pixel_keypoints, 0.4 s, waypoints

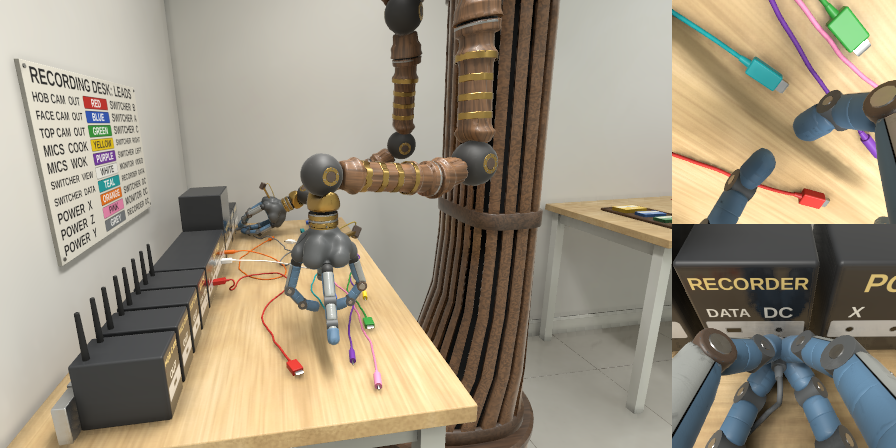R -367 8 1584, -89 45 -1, 21 43 88, 5, tips 0 -13 178, 8 -2 178, 0 12 179, -19 0 178. L -19 179 838, 3 97 25, 99 -5 10, 28, tips 0 24 163, 146 0 158, 0 -24 162, -143 0 160. Base. Camera 436, -3 -97 -25

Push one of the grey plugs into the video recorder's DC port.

R432481498405501502407503495t499515491i480501487m500474483r522500487 L488544500502624501476626500t500501500i500500500m500500500r497500498 B500500500
